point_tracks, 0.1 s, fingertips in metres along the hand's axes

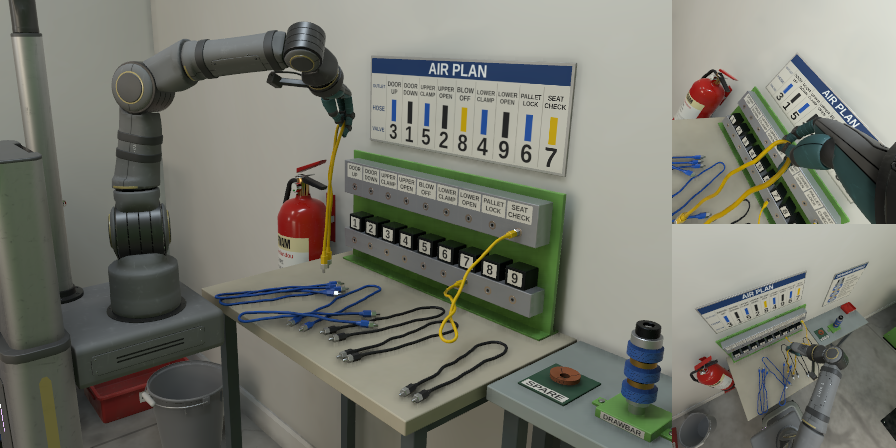R 7 -175 1231, 9 87 49, 49 -46 74, 0, tips 16 60 95, 18 64 106, 3 39 103. Base. Camera 1426, 0 -96 -28
0: (332.9, 67.9, 1.173)
1: (336.2, 132.3, 1.224)
2: (341.3, 128.5, 1.238)
3 thumb: (0.016, 0.060, 0.095)
4 index: (0.018, 0.064, 0.106)
5 middle: (0.003, 0.039, 0.103)
base: (0.000, 0.000, 0.000)

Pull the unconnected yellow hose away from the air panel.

0: (332.9, 67.8, 1.172)
1: (336.2, 132.2, 1.223)
2: (341.3, 128.4, 1.238)
3 thumb: (0.020, 0.082, 0.072)
4 index: (0.018, 0.057, 0.106)
5 middle: (0.005, 0.026, 0.095)
